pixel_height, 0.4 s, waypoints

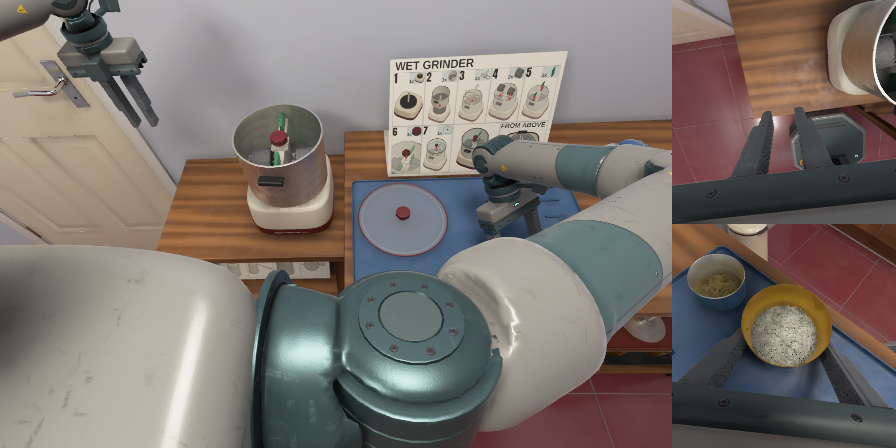R 379 737 364, 33 77 -55, -85 0 -52, 94. L -446 481 603, 0 100 0, 100 0 -1, 29. Base. Camera 767, -5 83 55, 100 6 0

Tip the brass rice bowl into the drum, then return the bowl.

R521261030500500500490 L143118286500500500500 B500500500
